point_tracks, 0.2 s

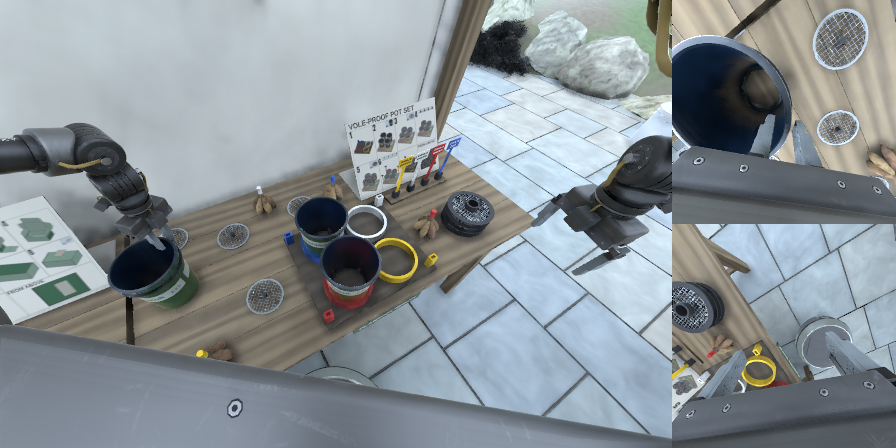R 465 43 511, 0 60 80, 21 78 -59, 110. L -477 47 681, -3 67 74, 27 -71 65, 26. Base. Camera 749, 0 -60 -80
0: (609.4, 205.7, 0.415)
1: (536.2, 219.2, 0.549)
2: (582.4, 271.4, 0.473)
10: (139.2, 209.0, 0.592)
11: (169.3, 233.8, 0.696)
12: (157.3, 246.2, 0.666)
base: (0.000, 0.000, 0.000)

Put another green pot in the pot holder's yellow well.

10: (139.2, 208.9, 0.592)
11: (166.1, 237.1, 0.687)
12: (160.8, 242.5, 0.674)
